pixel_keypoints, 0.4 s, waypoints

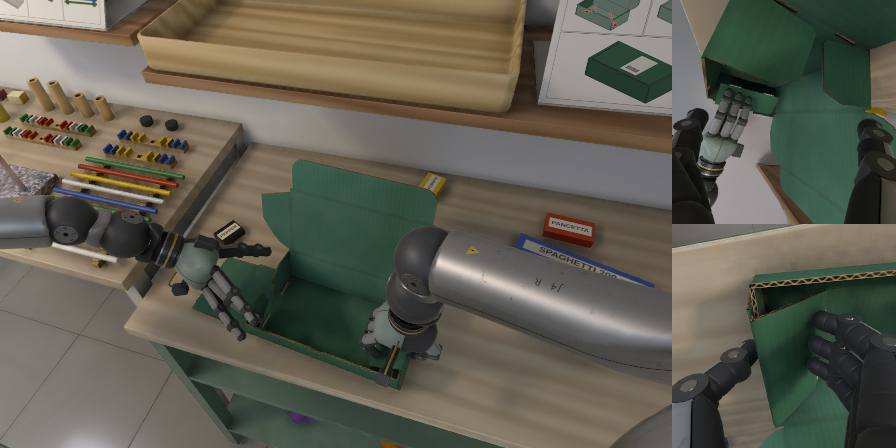R 106 206 747, 3 52 85, -93 -30 22, 40, tips 0 -29 145, 23 32 147, 0 29 146, -23 28 146. L -138 102 795, 86 37 36, -2 -68 73, 126, tips 0 76 145, 23 -102 129, 0 -74 147, -23 -101 131. Base. Camera 763, -6 -66 -75

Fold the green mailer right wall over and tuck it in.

R569646502578691503547673501t500502499i500496500m500500500r500500500 L358556546435546491404649521t500500500i500500500m500500500r500498498 B500500500
